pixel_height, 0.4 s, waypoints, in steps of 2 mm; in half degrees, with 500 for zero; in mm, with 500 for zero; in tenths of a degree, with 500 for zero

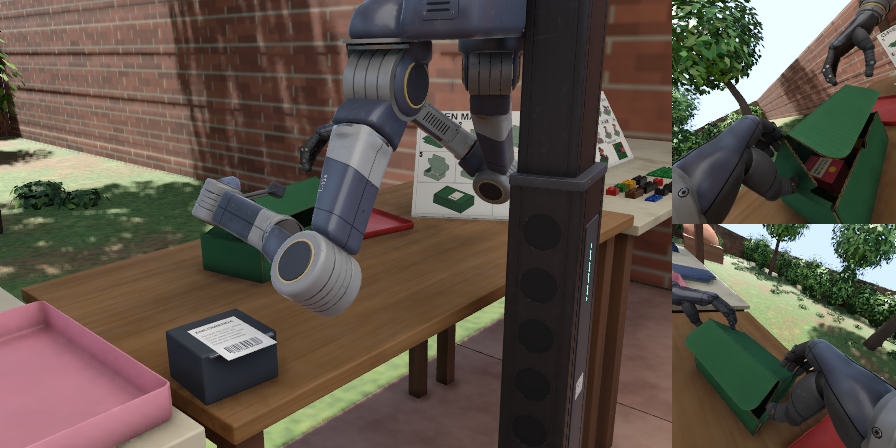R -38 289 1430, -29 91 -28, -95 -24 21, 58, tips 15 10 124, 21 83 125, 4 83 125, -12 83 122, -28 86 110. L -206 347 1260, 4 76 65, 23 62 -75, 47, tips 14 -15 124, 21 -79 126, 4 -75 125, -13 -72 122, -27 -74 109. Base. Camera 1255, -1 28 96, 100 3 0

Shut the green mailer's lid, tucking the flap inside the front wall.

R307174484522525495501t500499500i500500500m500500500r500502500l500500500 L238216454500500500499t500500500i500501500m500500500r500500500l500500500 B500500500
